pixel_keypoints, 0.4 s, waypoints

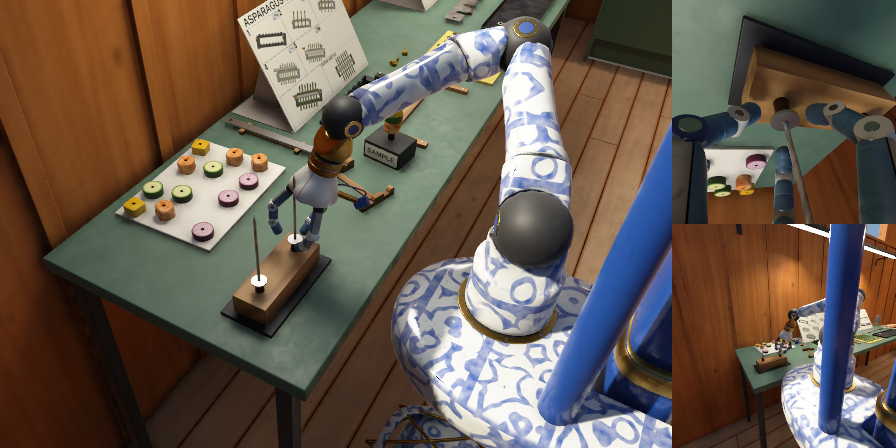R -77 19 1143, -36 77 53, -55 28 -79, 46, tips 0 -32 146, 26 15 146, -27 16 146. Base. Camera 1676, 3 -74 -68

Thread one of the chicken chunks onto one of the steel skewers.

R486380514478453517452464517t500498500i504502500m498501500 B500500500
